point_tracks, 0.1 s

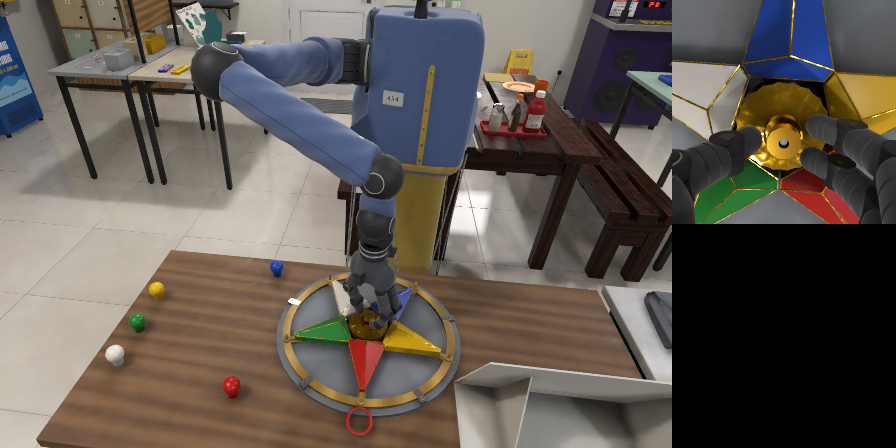R 79 210 1028, 0 82 57, 73 39 -56, 34, tips 0 -30 176, 15 28 177, -15 25 178. Base. Camera 830, 1 -82 -57
0: (371.0, 273.4, 0.960)
1: (359.7, 306.2, 1.043)
2: (377.3, 317.7, 1.013)
3: (0.000, -0.030, 0.176)
4: (0.015, 0.028, 0.177)
5: (-0.015, 0.025, 0.178)
base: (0.000, 0.000, 0.000)

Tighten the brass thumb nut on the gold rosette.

0: (371.1, 273.2, 0.959)
1: (357.9, 309.1, 1.034)
2: (379.2, 314.5, 1.020)
3: (0.000, -0.028, 0.176)
4: (0.015, 0.027, 0.178)
